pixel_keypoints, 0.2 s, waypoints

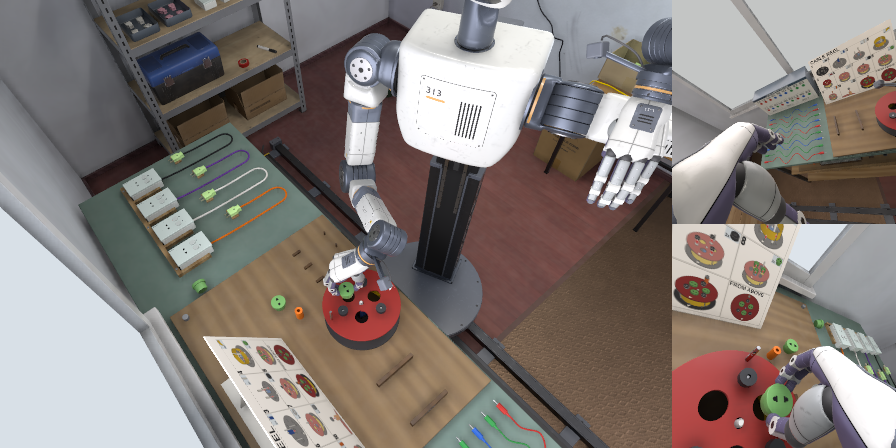R 27 168 1170, 7 57 82, -99 11 1, 34, tips 15 22 124, 24 71 125, 7 71 125, -10 42 56, -22 42 51. L 463 -86 775, 7 58 81, 46 -74 49, 96, tips 15 12 123, 21 -106 124, 4 -106 125, -13 -107 122, -28 -104 102. Base. Camera 1177, -7 -58 -81

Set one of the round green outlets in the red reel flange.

R508562504517595504503598504t501516496i499491498m500491497r500499500l501500500 L796346501 B500500500
